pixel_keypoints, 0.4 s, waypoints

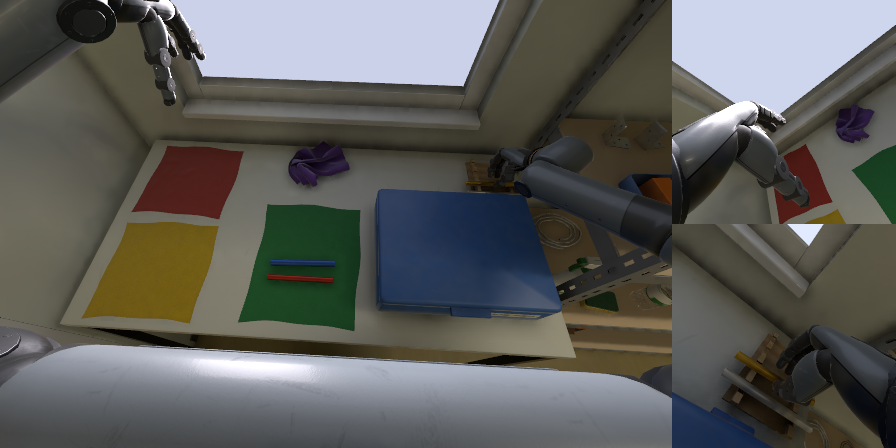R 443 -126 793, 0 49 87, 5 -87 49, 18, tips 16 30 123, 25 64 124, 6 64 125, -14 65 121. L -247 -242 457, 0 50 87, -5 86 -50, 96, tips 17 13 122, 29 -106 123, 6 -107 125, -18 -107 121. Base. Head 3 60. Camera 1472, 0 -50 -87

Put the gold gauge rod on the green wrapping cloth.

R677394529655445528652432523t500499501i500500500m500500500r500500500 L300139500 B500500500
